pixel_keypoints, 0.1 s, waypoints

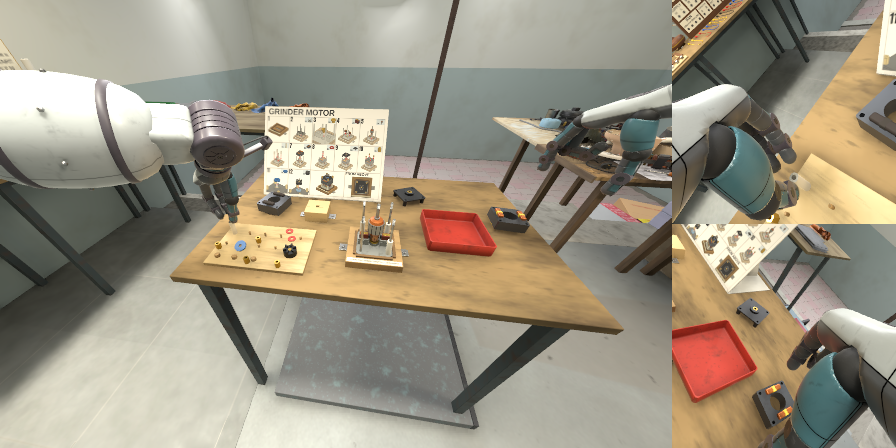R 489 -104 457, -1 79 62, -42 -56 71, 63, tips 21 1 153, 21 114 155, 9 55 93. L -283 -28 587, 0 79 61, 79 37 -48, 20, tips 21 -37 153, 33 -78 154, 9 -78 154. Base. Head 4 38. Camera 419, 0 -79 -61

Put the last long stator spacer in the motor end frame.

R783327500760435505716413496t500500500i500500500m500500499 L377426512397492511389484511t500500500i500500500m500500500 B500500500 E498500
